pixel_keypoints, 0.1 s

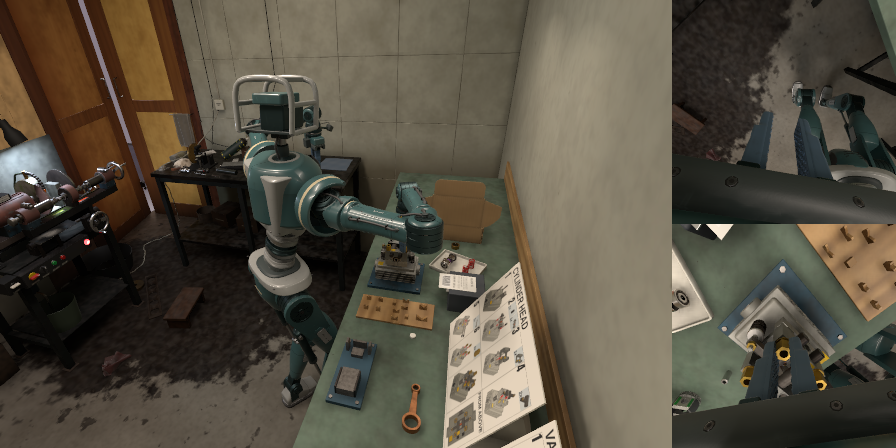R 234 79 1286, 5 86 51, -73 38 -57, 13. L -84 -264 1625, 6 86 51, 44 43 -79, 24. Base. Camera 882, -6 -86 -51

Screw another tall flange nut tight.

R569487501572530500562536500 L477367500 B500500500
